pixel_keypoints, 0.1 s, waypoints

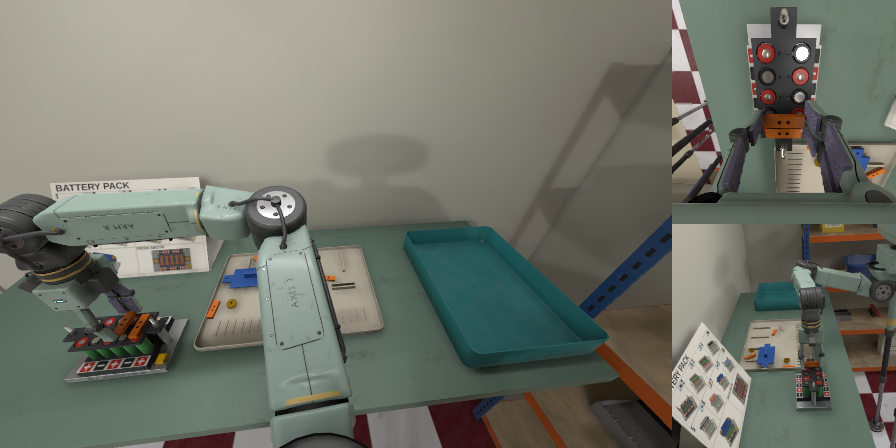R -454 199 478, 0 81 58, -11 -58 81, 51. Base. Camera 561, 0 -81 -58

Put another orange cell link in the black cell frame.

R248586508274665516293624499 B499500500
